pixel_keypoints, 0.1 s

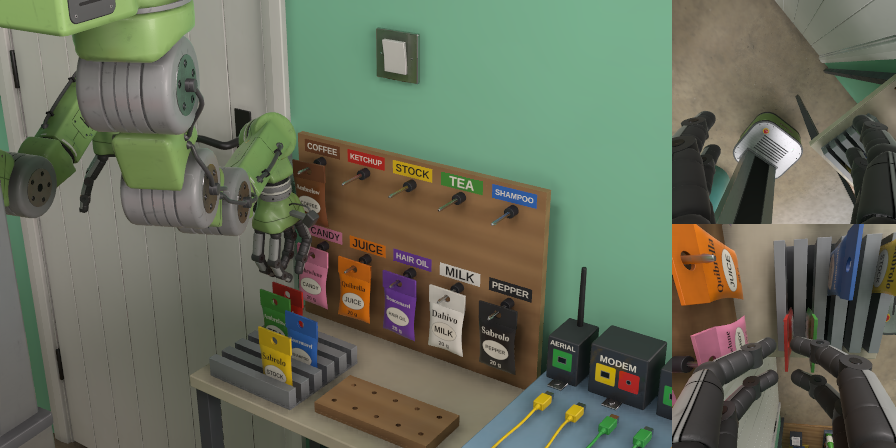R -90 79 1921, 9 87 48, -62 43 -66, 12, tips 18 -14 146, 18 14 146, -18 14 146, -18 -14 146. L -377 -45 1953, 3 91 41, 99 -7 9, 126, tips 18 74 147, 18 -74 147, -18 -74 147, -18 74 147. Base. Camera 1011, -3 -91 -41

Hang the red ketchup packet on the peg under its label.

R442494505457575506443589504t500501500i500500500m500500500r500500500 B500500500
